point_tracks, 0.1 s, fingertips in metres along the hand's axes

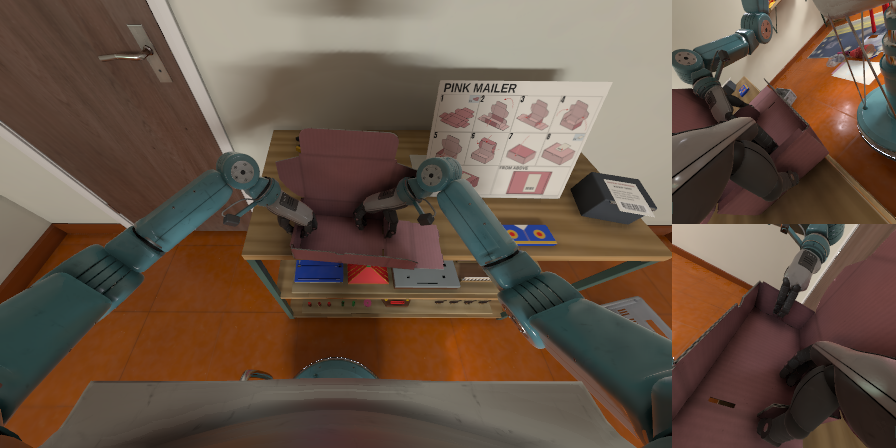R 103 14 621, -1 69 73, -92 -29 27, 58, tips 15 6 123, 21 81 124, 4 77 121. L -94 26 598, -3 55 83, -99 -10 3, 3, tips 15 -35 123, 17 -53 124, 4 -53 123. Base. Head 0 56. Camera 1300, 0 -56 -83
0: (379.7, 193.4, 0.534)
1: (387.4, 232.5, 0.611)
2: (359.4, 223.9, 0.632)
3 thumb: (0.015, 0.006, 0.123)
4 index: (0.021, 0.081, 0.124)
5 middle: (0.004, 0.077, 0.121)
10: (293.3, 204.5, 0.498)
11: (294.3, 232.6, 0.598)
12: (303.2, 233.6, 0.597)
13 thumb: (0.015, -0.035, 0.123)
14 index: (0.017, -0.053, 0.124)
15 middle: (0.004, -0.053, 0.123)
base: (0.000, 0.000, 0.000)
head: (0.001, 0.979)

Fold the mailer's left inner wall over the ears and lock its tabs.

0: (378.4, 195.7, 0.542)
1: (388.4, 235.0, 0.616)
2: (357.2, 225.6, 0.640)
3 thumb: (0.015, 0.011, 0.124)
4 index: (0.021, 0.092, 0.124)
5 middle: (0.007, 0.091, 0.124)
10: (293.5, 205.5, 0.503)
11: (295.2, 233.5, 0.603)
12: (302.8, 234.2, 0.603)
13 thumb: (0.018, -0.062, 0.111)
14 index: (0.020, -0.036, 0.116)
15 middle: (0.004, -0.045, 0.120)
head: (0.002, 0.977)
